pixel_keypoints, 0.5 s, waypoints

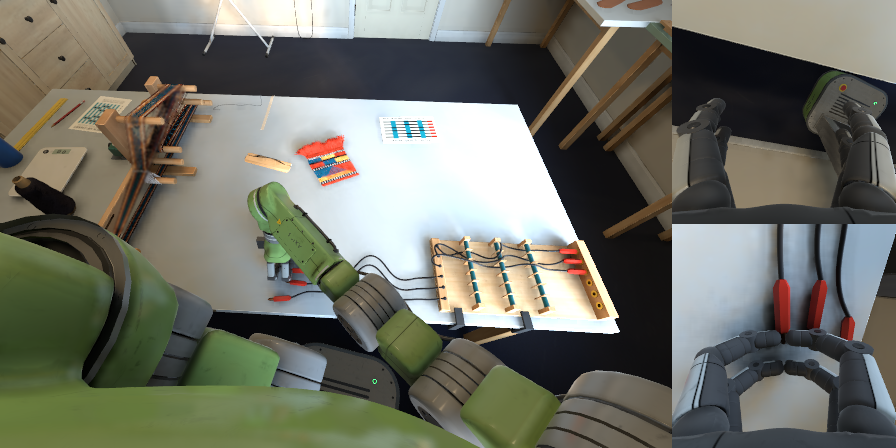R -146 134 767, -1 71 70, -5 70 -71, 4, tips 18 -10 129, 18 9 128, -18 7 128, -18 -8 128. L -469 236 613, 0 51 86, 99 -13 7, 126, tips 18 74 147, 18 -74 147, -18 -74 147, -18 74 147. Base. Camera 1469, 0 -51 -86

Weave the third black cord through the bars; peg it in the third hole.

R440519462446560464446566471t500502500i500499500m500500501r500500501 L251637500326647499259662500 B500500500
